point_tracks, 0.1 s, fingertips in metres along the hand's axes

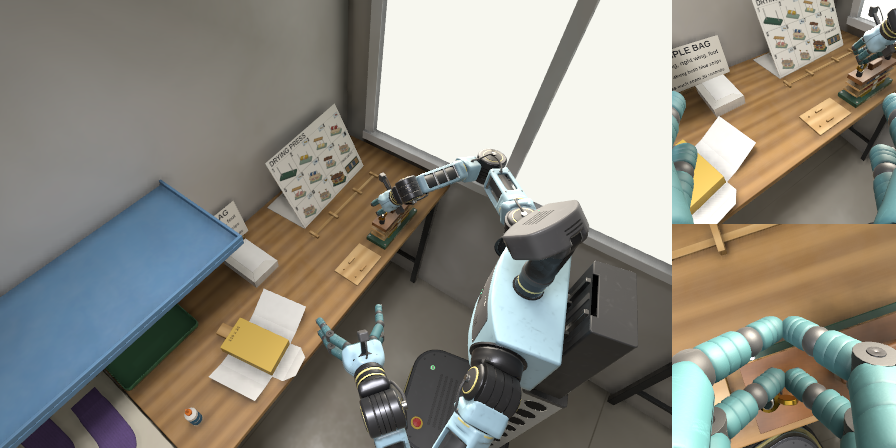R 157 -62 1419, -28 19 94, 83 -44 34, 0, tips 19 -7 130, 19 6 131, -19 7 130, -19 -6 130. L 32 216 886, -22 -52 83, 97 -19 15, 112, tips 19 66 131, 19 -66 131, -19 -66 131, -19 66 131. Base. Camera 1231, -1 -62 -78
0: (393.9, 196.9, 1.306)
1: (377.4, 206.6, 1.415)
2: (382.0, 204.2, 1.422)
3 thumb: (0.019, -0.007, 0.130)
4 index: (0.019, 0.006, 0.131)
5 middle: (-0.019, 0.007, 0.130)
6 ring: (-0.019, -0.006, 0.130)
10: (365.3, 365.4, 0.786)
11: (378.4, 314.7, 0.895)
12: (320.4, 328.0, 0.876)
13 thumb: (0.019, 0.066, 0.131)
14 index: (0.019, -0.066, 0.131)
15 middle: (-0.019, -0.066, 0.131)
16 ring: (-0.019, 0.066, 0.131)
base: (0.000, 0.000, 0.000)

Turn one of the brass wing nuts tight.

0: (401.3, 198.4, 1.302)
1: (384.2, 208.1, 1.411)
2: (388.7, 205.7, 1.418)
3 thumb: (0.019, -0.006, 0.130)
4 index: (0.019, 0.002, 0.129)
5 middle: (-0.019, 0.005, 0.129)
6 ring: (-0.019, -0.003, 0.129)
10: (365.6, 365.2, 0.786)
11: (378.7, 314.5, 0.895)
12: (320.7, 327.7, 0.876)
